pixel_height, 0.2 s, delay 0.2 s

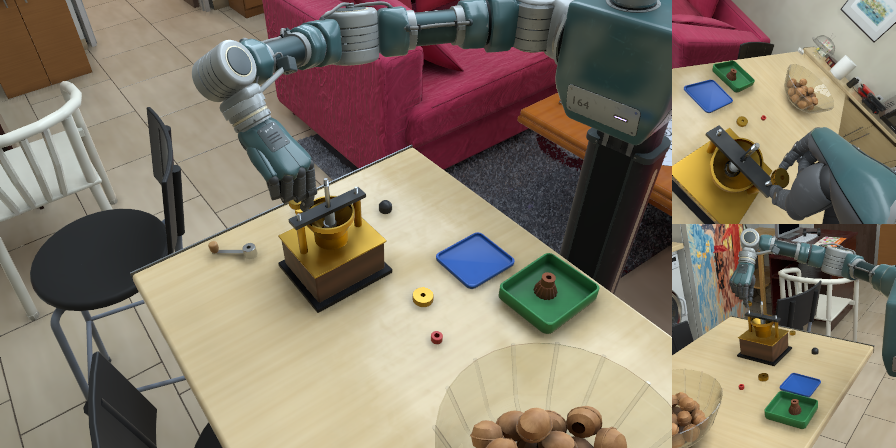R -104 600 720, 1 100 1, 70 0 -71, 9, tips 15 30 124, 16 64 125, 7 45 63, -10 43 55, -22 42 51. Camera 796, -5 67 74, 100 7 0

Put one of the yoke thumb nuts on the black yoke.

R296203187500500500491t501509498i502491498m500500500r500499500l500500500
